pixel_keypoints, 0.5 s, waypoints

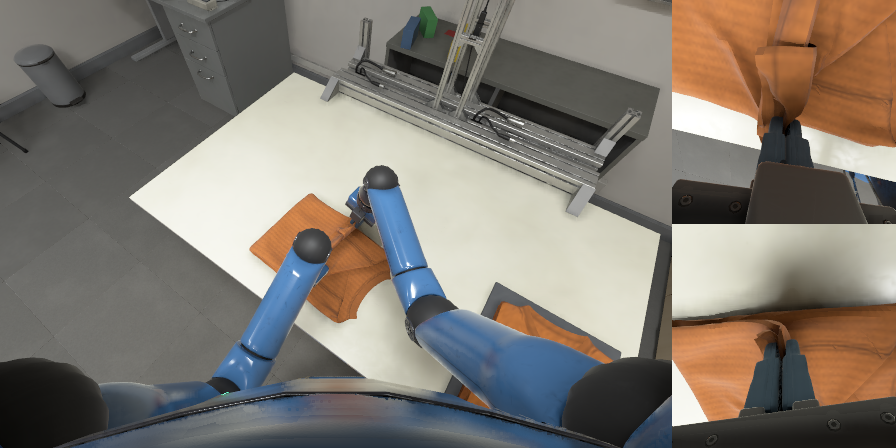R 61 -8 911, -18 39 90, 74 66 -14, 7. L -85 133 821, -17 39 90, 74 66 -14, 5. Base. Head 0 58. Camera 858, 0 -53 -85

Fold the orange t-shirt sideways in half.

R542487508526507507532516507 L484577508482599507474586508 B500500500 E500499
